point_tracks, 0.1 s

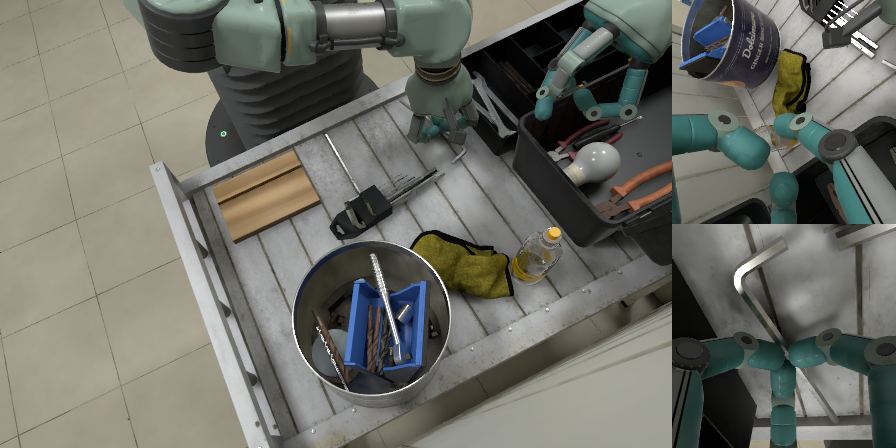R 170 -159 757, 22 34 92, -93 -22 30, 3, tips 0 -9 133, 11 6 132, -7 3 133. L 243 -132 529, -55 68 48, -22 -68 70, 9, tips 0 0 147, 16 -10 108, -16 -10 109. Base. Camera 643, -12 -43 -90
0: (437.2, 81.3, 0.647)
1: (445.4, 127.6, 0.753)
2: (431.4, 125.4, 0.760)
3: (0.000, -0.009, 0.133)
4: (0.011, 0.006, 0.132)
5: (-0.007, 0.003, 0.133)
10: (637.7, 13.8, 0.471)
11: (540.1, 101.5, 0.539)
12: (554.1, 114.4, 0.518)
13: (0.000, 0.000, 0.147)
14: (0.016, -0.010, 0.108)
15: (-0.016, -0.010, 0.109)
base: (0.000, 0.000, 0.000)

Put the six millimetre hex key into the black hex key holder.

0: (438.3, 70.8, 0.628)
1: (445.6, 119.6, 0.735)
2: (433.2, 117.7, 0.741)
3: (0.000, -0.005, 0.130)
4: (0.005, 0.003, 0.129)
5: (-0.001, 0.001, 0.129)
10: (637.7, 13.4, 0.471)
11: (540.1, 101.2, 0.539)
12: (554.1, 114.2, 0.518)
